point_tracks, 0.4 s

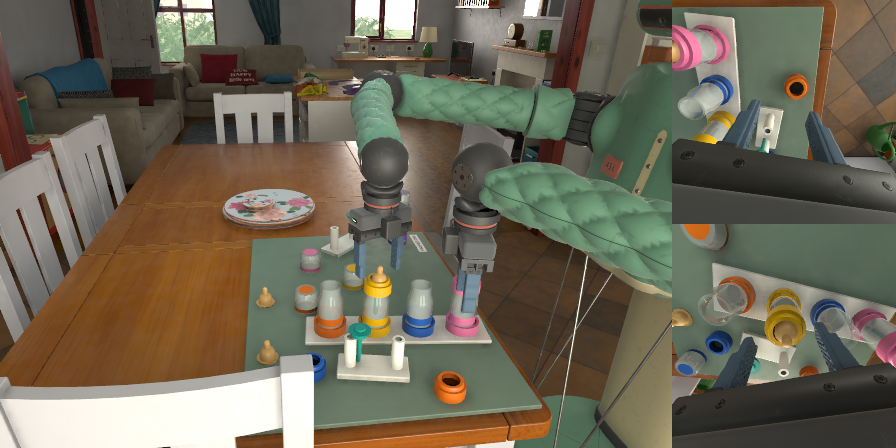R 81 82 937, -1 92 39, 88 -17 44, 69. L 212 115 796, -1 92 40, -10 40 -91, 55. Base. Camera 1393, 1 -91 -40
0: (380.3, 207.5, 0.890)
1: (357.1, 270.6, 0.917)
2: (396.3, 260.8, 0.957)
10: (473.6, 226.4, 0.747)
11: (468.0, 306.1, 0.762)
12: (461.7, 281.7, 0.830)
base: (0.000, 0.000, 0.000)

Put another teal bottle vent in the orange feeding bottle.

0: (356.8, 188.7, 0.895)
1: (343.1, 252.1, 0.923)
2: (366.0, 242.9, 0.961)
10: (415.3, 241.6, 0.776)
11: (413.4, 318.1, 0.791)
12: (405.7, 293.4, 0.859)
